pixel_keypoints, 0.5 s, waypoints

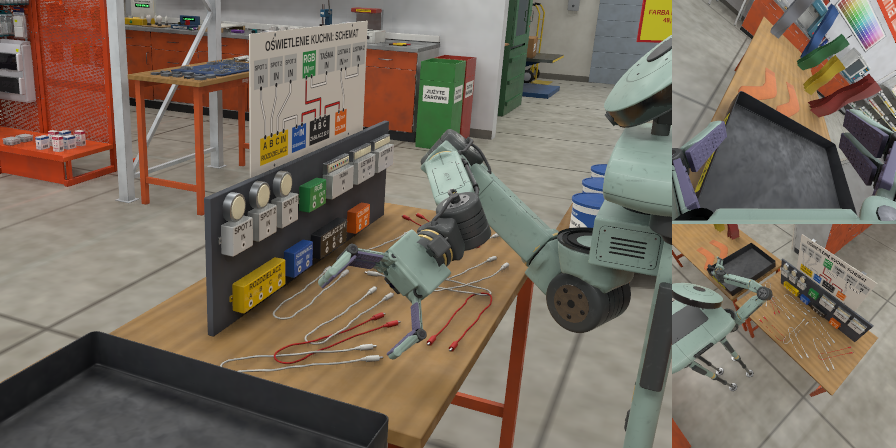R 29 124 983, -66 52 -54, -66 -74 9, 120. Base. Camera 729, 3 -95 -32

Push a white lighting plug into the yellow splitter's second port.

R513540655488662710443572759 B500500500
